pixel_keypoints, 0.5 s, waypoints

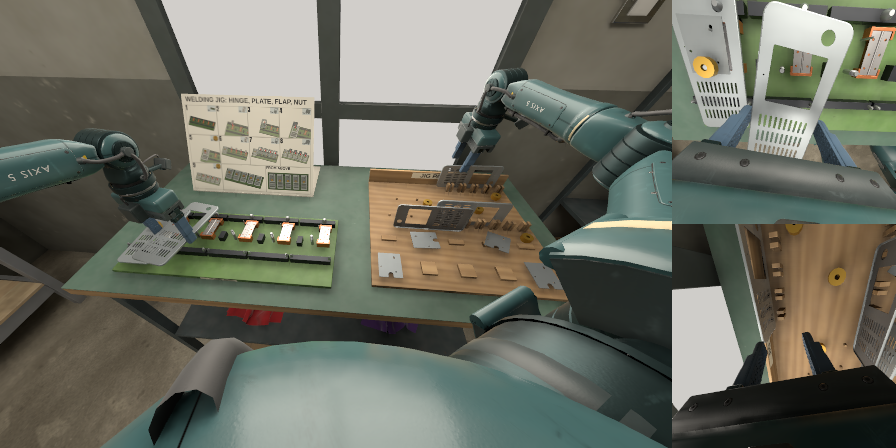R 369 -186 662, 0 56 83, 7 83 -56, 50. L -380 21 523, 1 70 71, 96 19 -19, 85. Base. Head -25 46. Camera 483, 0 -70 -72

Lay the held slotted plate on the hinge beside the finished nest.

R647352541622394536628417540 L323453579367511583331508553 B500500500
